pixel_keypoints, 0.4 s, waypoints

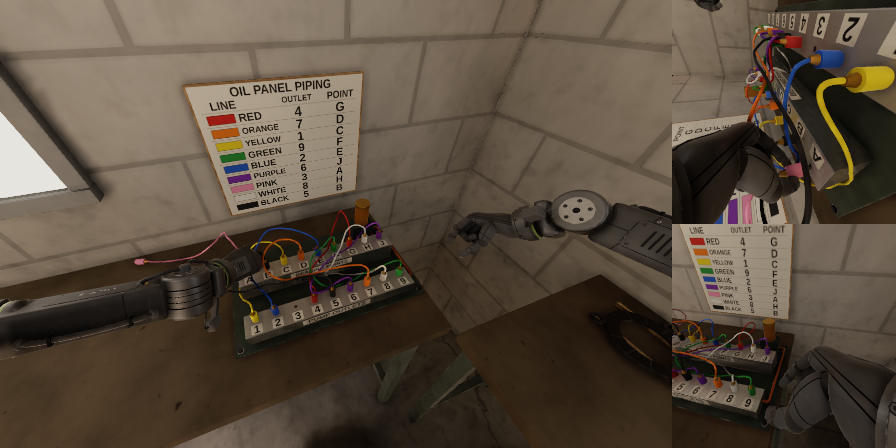R 264 48 530, -57 72 39, -21 -59 78, 16, tips 13 19 104, 13 59 105, 5 36 63, -8 33 56, -18 33 50. L -220 101 594, -39 8 92, -85 35 -39, 5, tips 13 -26 104, 14 -51 105, 6 -37 57, -8 -35 50, -18 -34 46. Base. Head 0 42. Camera 569, 0 -74 -67

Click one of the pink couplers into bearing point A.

R665470500626542495614523504t500500500i500500500m500500499r500500500l500501501 L412563507407563509414559504t500495498i501505498m500500499r500500500l501500500 B500500500
